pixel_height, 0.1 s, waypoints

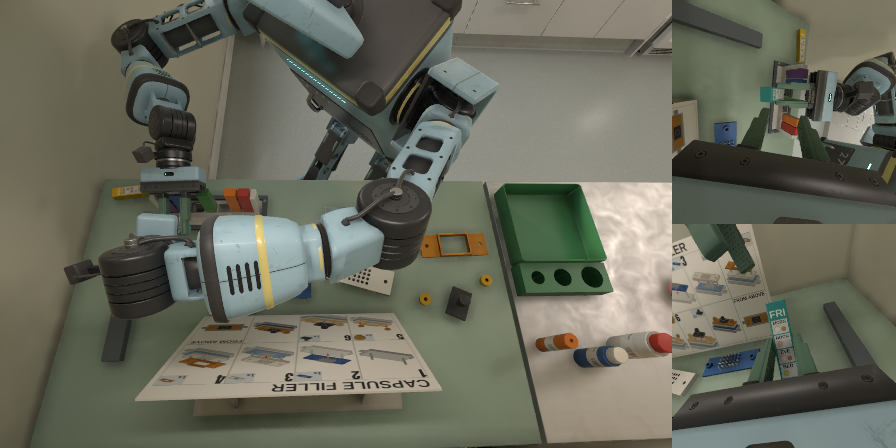R -284 654 273, 6 38 -92, -100 2 -6, 25. L -252 557 216, -26 80 54, 9 -54 84, 40. Base. Camera 799, 5 91 41, 100 -6 0

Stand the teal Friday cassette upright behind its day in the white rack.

R181222161485500498496 L165236239508488491500 B500500500
